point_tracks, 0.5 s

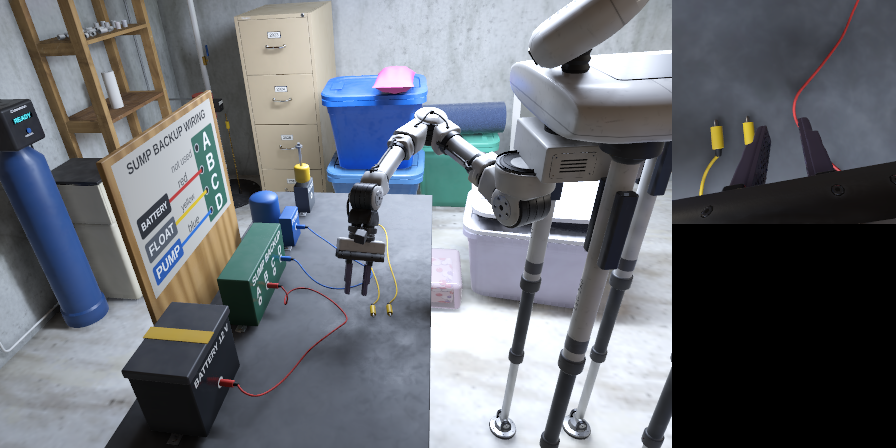R 48 157 1118, -11 99 3, -98 -10 -14, 30. Base. Camera 776, -7 -86 -51
0: (360.4, 239.0, 1.115)
1: (365.1, 289.5, 1.122)
2: (344.6, 287.7, 1.115)
base: (0.000, 0.000, 0.000)

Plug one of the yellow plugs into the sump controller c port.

0: (367.2, 238.3, 1.109)
1: (380.2, 287.7, 1.114)
2: (359.2, 288.7, 1.115)
